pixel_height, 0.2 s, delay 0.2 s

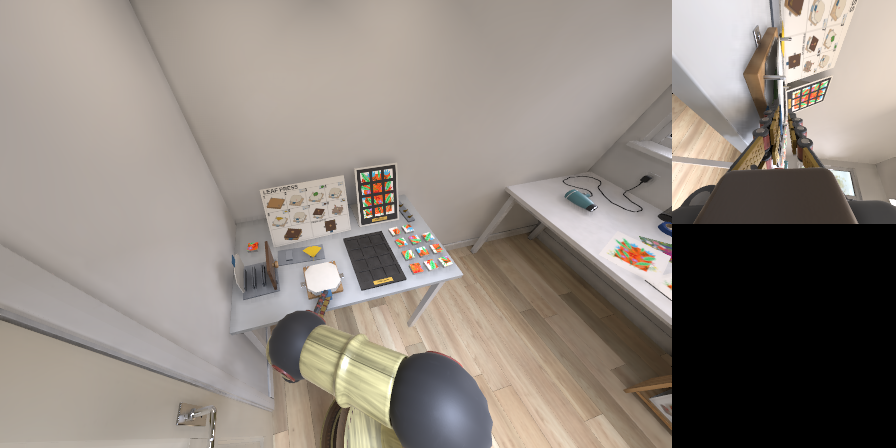R -43 880 416, 33 11 94, -2 -99 13, 13. Base. Camera 929, 0 73 68, 100 0 0

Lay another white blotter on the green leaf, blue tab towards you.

R325301048497500499500 B500500500
